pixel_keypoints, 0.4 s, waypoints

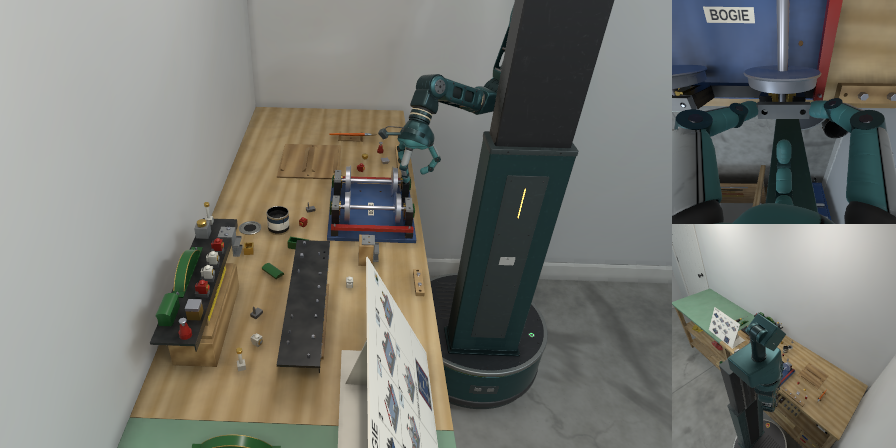R 219 -147 1524, -1 82 58, 52 -49 70, 56, tips 0 -41 149, 35 20 149, -25 14 141. Base. Camera 854, 1 -81 -58

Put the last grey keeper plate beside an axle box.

R579367501570431504580418497t500506499i493496499m500500500 B500500499
